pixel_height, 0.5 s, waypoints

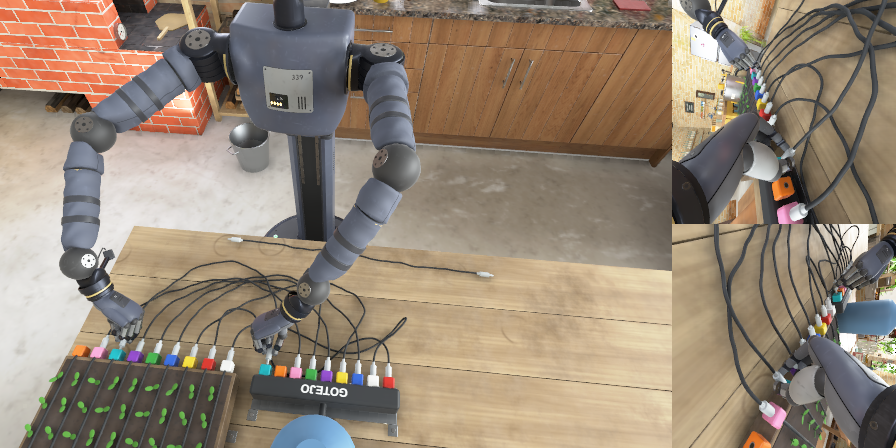R -516 943 373, -26 83 -50, 96 25 -9, 2, tips 15 35 124, 16 60 126, 6 44 68, -10 42 61, -21 40 55. L -155 943 343, -3 88 -47, 100 0 -7, 2, tips 15 -35 124, 16 -60 125, 6 -44 67, -10 -42 60, -21 -40 54. Base. Camera 990, 0 79 61, 100 -1 0

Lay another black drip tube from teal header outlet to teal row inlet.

R123337047500500500498t501506499i501494498m500500499r500500499l500500500 L268352047500500500498t501496499i501504499m500500500r500500500l500500500 B500500500
